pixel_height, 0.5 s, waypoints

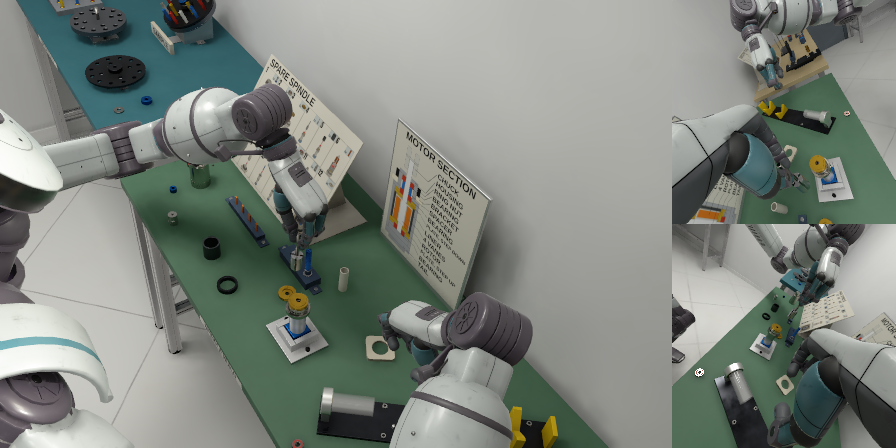R 178 925 612, 0 100 0, -50 0 87, 27, tips 24 25 133, 25 91 135, 9 54 93. L -12 899 865, 0 100 -1, -76 0 64, 0, tips 21 -46 152, 25 -68 154, 9 -55 80. Base. Camera 1143, 5 70 71, 100 -7 0

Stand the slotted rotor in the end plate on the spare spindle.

R404362218500500500501t500500500i500500500m500500500 L299261237499515500501t502486495i502514495m500500500 B500500500
